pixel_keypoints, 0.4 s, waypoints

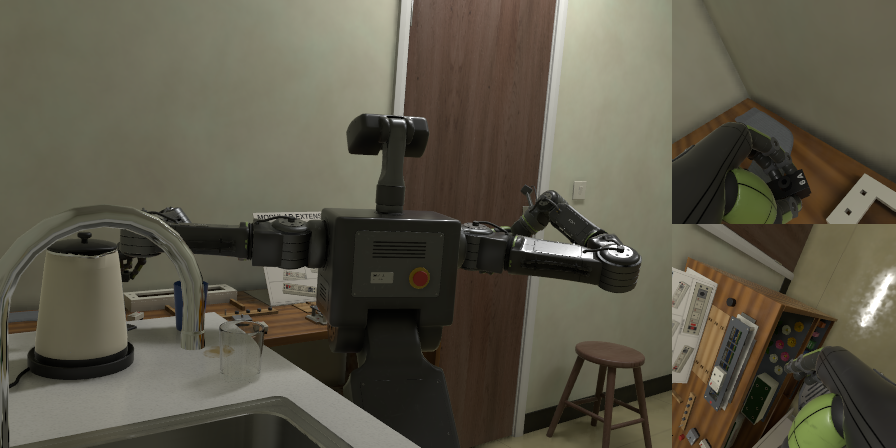R 386 67 1781, -97 24 -4, 15 73 67, 96, tips 15 -12 123, 21 106 124, 4 106 125, -13 107 122, -28 104 102. L -571 136 1794, -27 86 44, 96 20 21, 17, tips 15 -31 124, 24 -63 125, 5 -62 124, -10 -42 56, -22 -41 51. Base. Camera 534, 6 -99 -14

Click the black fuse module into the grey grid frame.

R683519501640512501641557500t500500500i500500500m500500500r500500500l500500500 L346509543346564542338562546t505464482i497518493m500516492r500500500l501500501 B500500500
